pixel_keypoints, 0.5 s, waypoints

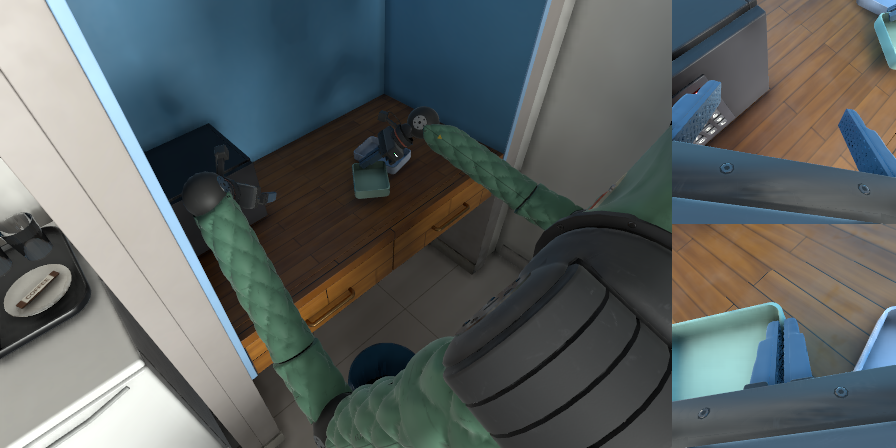R 85 -184 1239, -76 47 46, -4 -73 69, 3. L -208 -78 980, 17 -11 98, 97 20 -15, 110. Camera 1519, -7 -68 -73

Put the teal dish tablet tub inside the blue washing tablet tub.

R558341529532389516530385511 L391453501438458501387442501
